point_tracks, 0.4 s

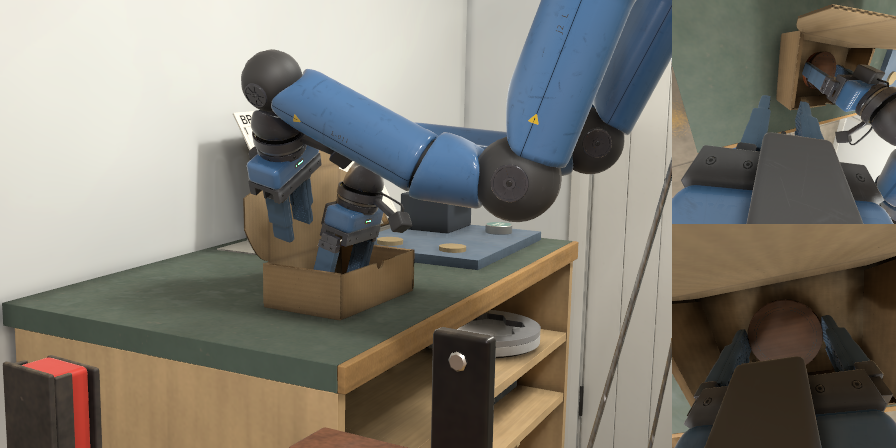R 4 87 1519, -22 93 30, 54 -14 83, 89. L -59 -2 1337, 9 77 63, 56 -56 61, 34. Base. Camera 371, 1 -99 -17
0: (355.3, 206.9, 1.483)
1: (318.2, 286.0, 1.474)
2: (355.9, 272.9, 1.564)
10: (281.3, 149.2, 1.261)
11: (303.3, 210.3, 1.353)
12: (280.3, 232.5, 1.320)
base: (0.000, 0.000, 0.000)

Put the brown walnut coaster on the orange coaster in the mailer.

0: (355.3, 208.4, 1.483)
1: (317.3, 287.9, 1.472)
2: (356.7, 274.0, 1.567)
10: (280.8, 149.3, 1.261)
11: (302.9, 210.4, 1.353)
12: (279.9, 232.6, 1.321)
